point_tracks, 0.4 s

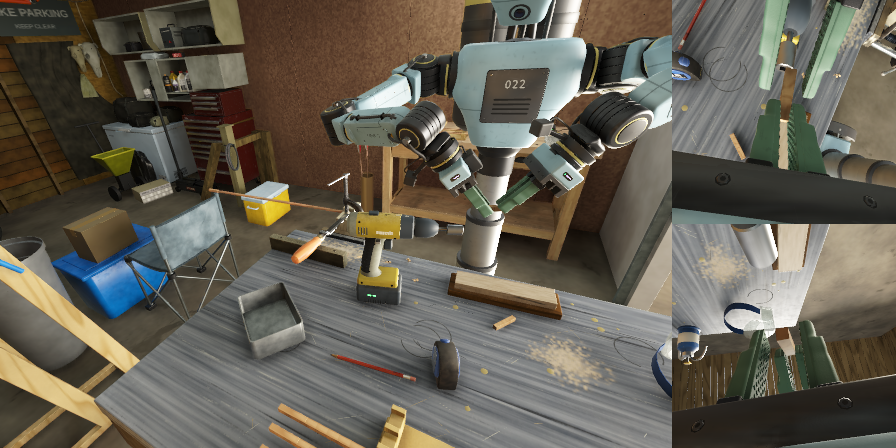R 298 -36 639, 68 70 23, 22 -49 84, 28. L 335 -40 627, -57 62 53, 23 -50 84, 9. Camera 568, -6 -87 -50
0: (447.3, 160.9, 0.611)
1: (484.7, 210.6, 0.619)
2: (480.7, 200.0, 0.659)
10: (561.9, 158.5, 0.564)
11: (502.6, 199.6, 0.639)
12: (505.7, 206.1, 0.615)

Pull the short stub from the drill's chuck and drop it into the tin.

0: (447.5, 160.9, 0.611)
1: (483.7, 207.4, 0.630)
2: (482.0, 203.0, 0.647)
10: (562.1, 158.5, 0.564)
11: (503.2, 200.6, 0.636)
12: (505.5, 205.1, 0.619)
